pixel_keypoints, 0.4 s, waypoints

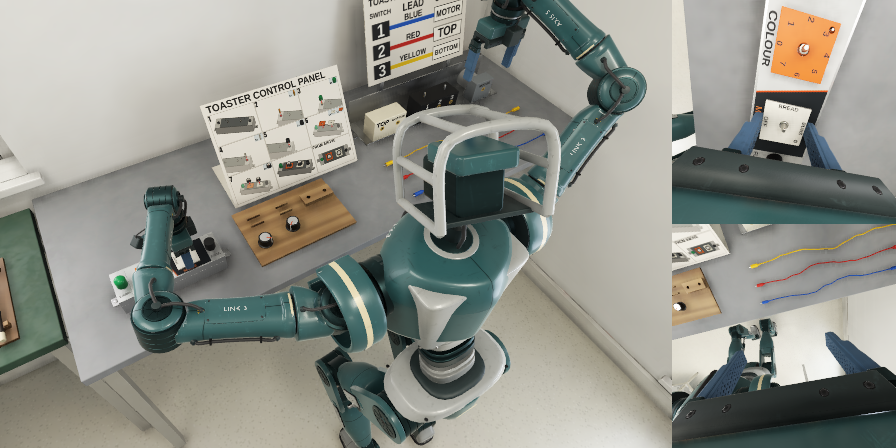R 354 -364 1050, -4 62 78, 86 -38 34, 110. L -381 77 1131, -4 61 79, -52 -69 51, 58. Base. Camera 1016, 4 -62 -78

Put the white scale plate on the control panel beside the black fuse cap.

L337499497342524501355563494 B500500500
